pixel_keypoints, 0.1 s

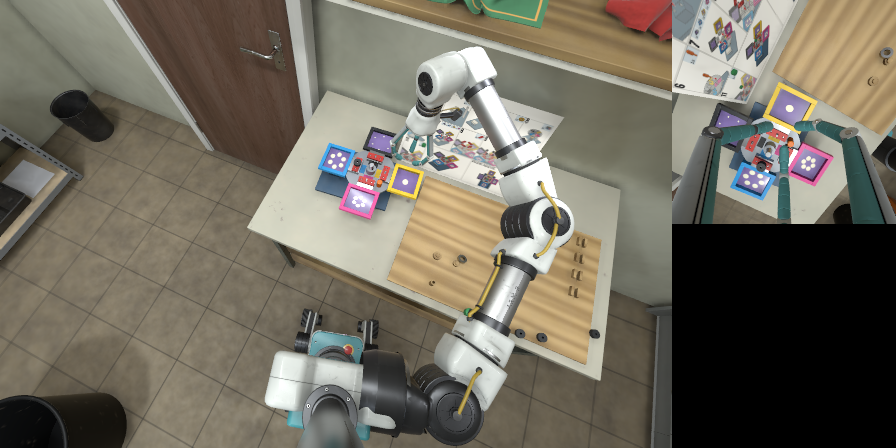R 219 -204 880, 2 34 94, -41 86 -31, 38, tips 0 -25 199, 22 12 200, -22 13 200. Base. Camera 958, 0 -36 -93

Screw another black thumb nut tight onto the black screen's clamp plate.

R600399489591420492585448488i499500500m500500500 B500500500
